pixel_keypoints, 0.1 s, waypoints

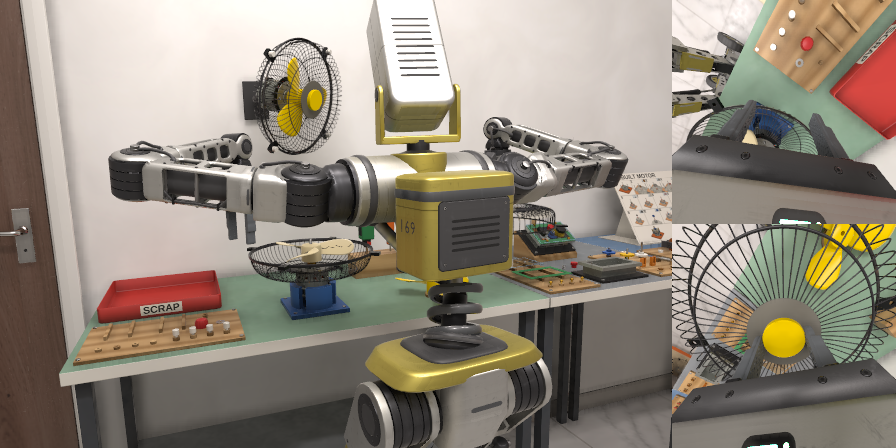R 449 -54 1315, 4 99 16, -95 -1 32, 54. L -222 30 1107, 3 99 16, -64 -10 76, 75. Base. Camera 407, -4 -99 -16

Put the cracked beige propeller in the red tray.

R659405499670470501647470498 L418439505407513500437518510 B500500500
